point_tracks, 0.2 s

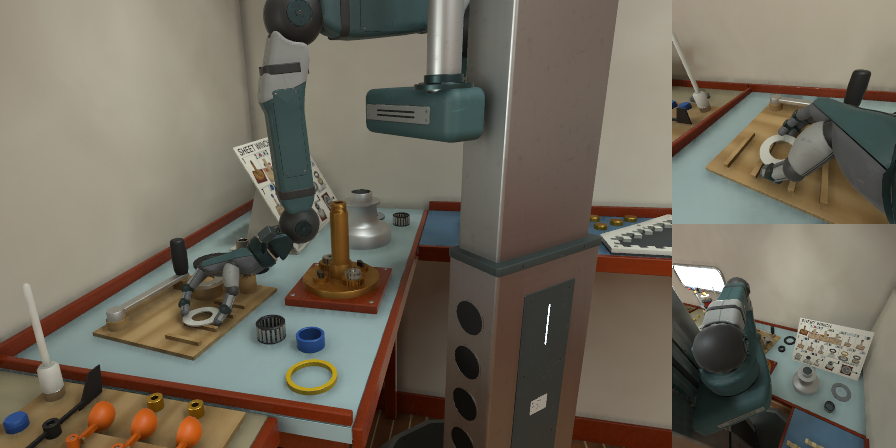R -238 157 808, -29 89 -36, -92 -17 35, 56, tips 16 10 125, 21 77 125, 4 85 125. Base. Camera 408, -4 -95 -30
0: (226.6, 250.1, 0.850)
1: (218.9, 316.7, 0.794)
2: (183.7, 306.7, 0.821)
3: (0.016, 0.010, 0.125)
4: (0.021, 0.077, 0.125)
5: (0.004, 0.085, 0.125)
base: (0.000, 0.000, 0.000)

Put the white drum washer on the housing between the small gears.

0: (226.6, 250.3, 0.850)
1: (215.7, 315.9, 0.797)
2: (186.9, 307.7, 0.818)
3: (0.015, 0.012, 0.125)
4: (0.021, 0.078, 0.125)
5: (0.004, 0.079, 0.125)
